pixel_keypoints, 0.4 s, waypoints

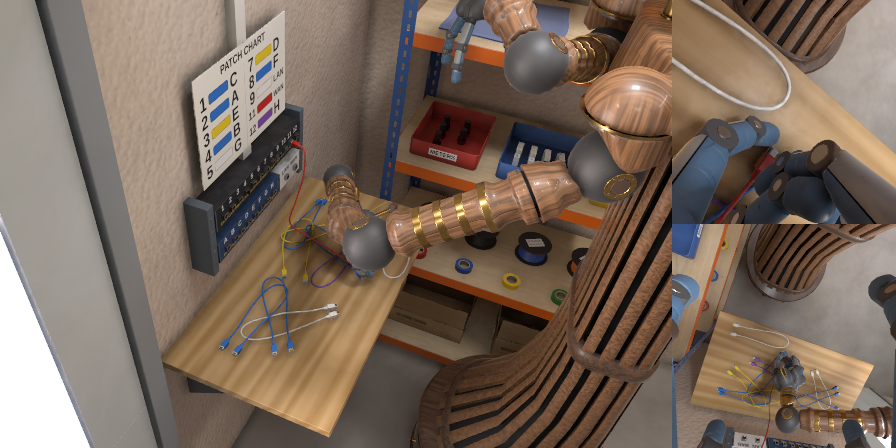R 349 -378 1454, 8 87 49, -71 40 -58, 195, tips 0 -110 179, 109 0 179, 0 109 179, -109 0 179. L 102 122 1712, 33 84 43, 81 -2 -59, 0, tips 0 -21 147, 20 0 179, 0 24 106, -20 -1 179. Base. Camera 1254, 5 -75 -66

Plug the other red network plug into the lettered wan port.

R648182501t500500500i500500500m500500500r500500500 L517514507535567506529566506t500494492i500500500m500502506r500500500 B500500500
